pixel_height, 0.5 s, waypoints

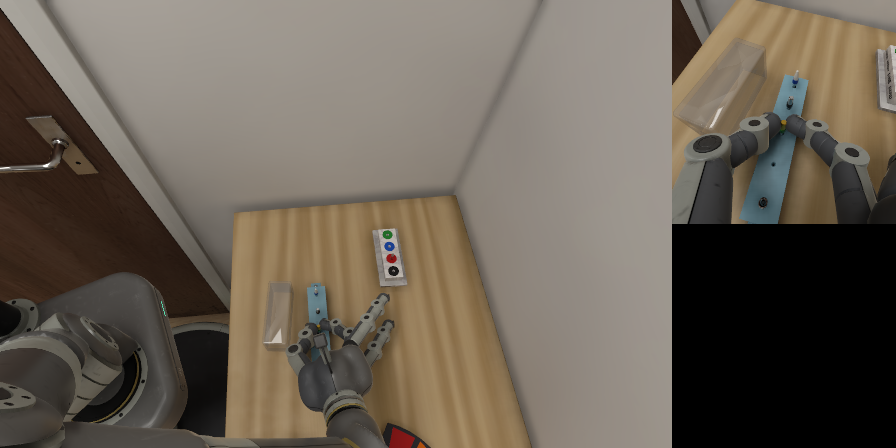R -26 715 190, -22 60 77, 95 -4 30, 3, tips 0 -15 176, 30 125 157, 0 11 179, -30 124 157. Camera 763, 0 87 50, 100 0 0

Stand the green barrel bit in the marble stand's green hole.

R321323067500500500497t500507497i500485511m500489494r500486512
